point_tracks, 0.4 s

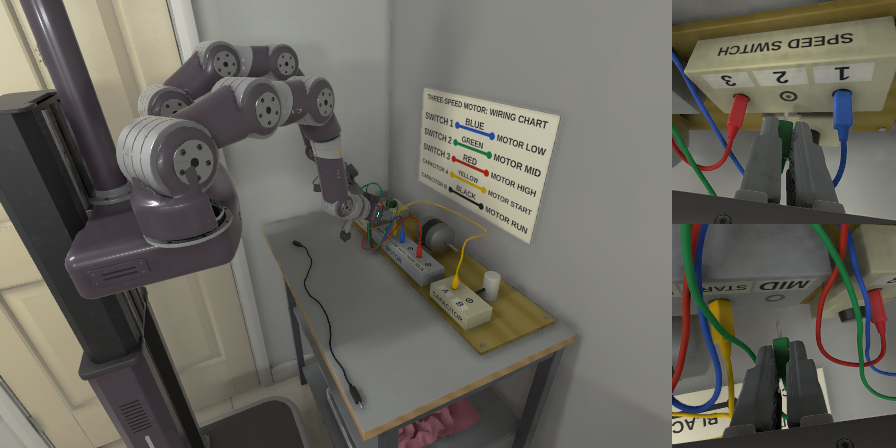R 148 -29 1072, 65 11 75, -70 -32 64, 11. L 89 -87 1197, 66 65 37, -1 -48 88, 11. Base. Camera 610, -6 -87 -49
0: (360.7, 207.7, 0.982)
1: (388.9, 214.9, 1.062)
2: (380.6, 211.8, 1.082)
10: (338.3, 171.2, 1.152)
11: (361.6, 194.9, 1.210)
12: (362.3, 198.8, 1.183)
base: (0.000, 0.000, 0.000)

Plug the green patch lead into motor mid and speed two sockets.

0: (360.6, 214.5, 0.990)
1: (387.4, 219.5, 1.074)
2: (382.1, 217.4, 1.087)
10: (338.2, 174.0, 1.157)
11: (361.6, 198.1, 1.210)
12: (362.1, 200.7, 1.193)
